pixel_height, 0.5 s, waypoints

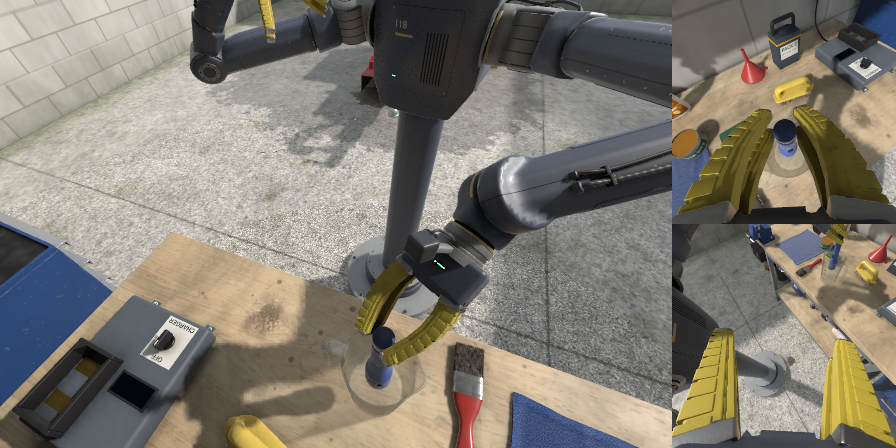R -89 204 764, 49 63 -60, -84 18 -50, 110. L 34 397 139, -65 57 -50, -61 0 79, 26. Camera 636, -4 75 66, 100 5 0

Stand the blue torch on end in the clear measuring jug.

R300023431 L374359170501500499474
